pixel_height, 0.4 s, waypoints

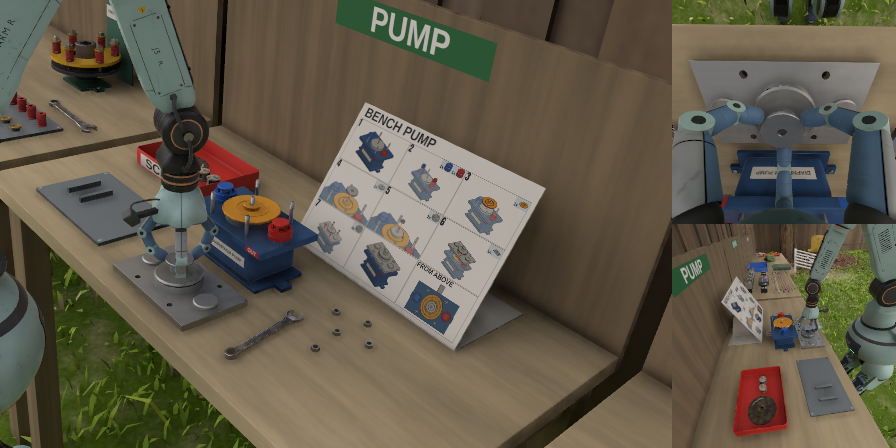R -185 708 1111, 1 100 0, -23 0 97, 45, tips 0 -32 134, 25 14 133, -27 16 133. Base. Camera 758, 6 48 88, 99 -12 0

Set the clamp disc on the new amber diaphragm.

R178262049500500500482t500505498i493495497m506496497
